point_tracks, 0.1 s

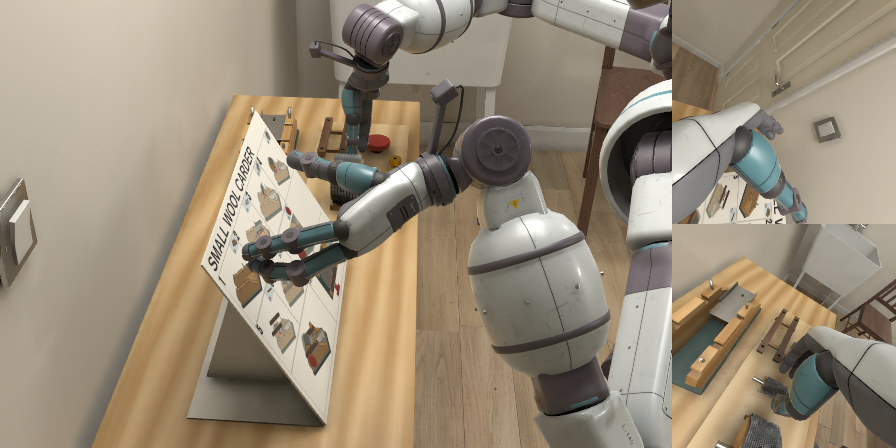R 34 -153 1774, -9 96 28, 9 -27 96, 42, tips 21 27 154, 30 89 155, 6 90 154. L -64 -20 1065, -92 -8 39, 30 -79 54, 119, tips 21 13 152, 30 -130 154, 6 -130 154. Base. Camera 923, 0 -83 -55
0: (358.6, 81.4, 1.741)
1: (351.5, 146.7, 1.745)
2: (353.8, 140.6, 1.804)
3: (0.021, 0.027, 0.154)
4: (0.030, 0.089, 0.155)
5: (0.006, 0.090, 0.154)
10: (376.2, 213.4, 1.018)
11: (298.4, 161.0, 1.102)
12: (258.7, 254.3, 1.027)
13: (0.021, 0.013, 0.152)
14: (0.030, -0.130, 0.154)
15: (0.006, -0.130, 0.154)
base: (0.000, 0.000, 0.000)

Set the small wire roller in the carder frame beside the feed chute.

0: (357.3, 88.0, 1.746)
1: (350.6, 153.1, 1.749)
2: (353.0, 146.9, 1.809)
10: (376.2, 213.4, 1.018)
11: (298.5, 161.0, 1.102)
12: (258.8, 254.2, 1.027)
